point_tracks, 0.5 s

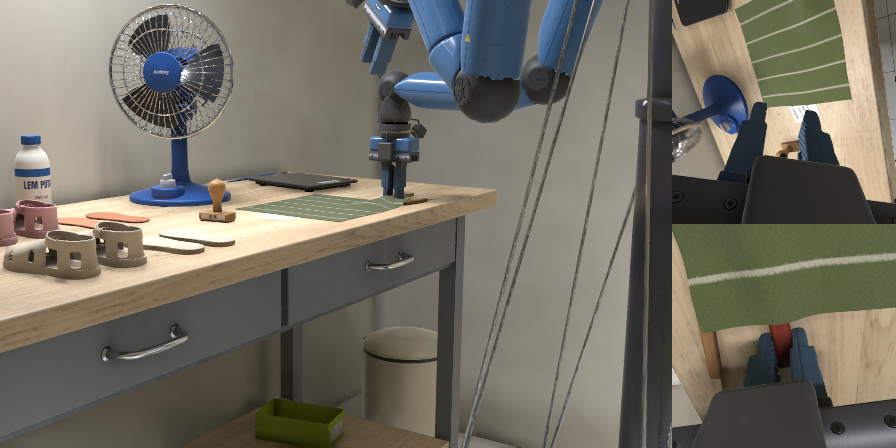R 122 -61 1881, -1 99 17, -86 -9 49, 15. L 68 -292 1600, -25 75 61, 36 65 -66, 30. Base. Camera 1124, 1 -99 -17
0: (393.5, 137.4, 1.860)
1: (399.9, 194.8, 1.872)
2: (385.1, 193.5, 1.889)
10: (391.9, 0.3, 1.527)
11: (378.3, 68.3, 1.583)
12: (367.4, 53.4, 1.616)
base: (0.000, 0.000, 0.000)

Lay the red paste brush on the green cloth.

0: (406.4, 134.0, 1.915)
1: (409.5, 189.5, 1.931)
2: (401.0, 188.8, 1.941)
10: (391.2, 0.5, 1.528)
11: (377.7, 68.5, 1.584)
12: (366.9, 53.6, 1.617)
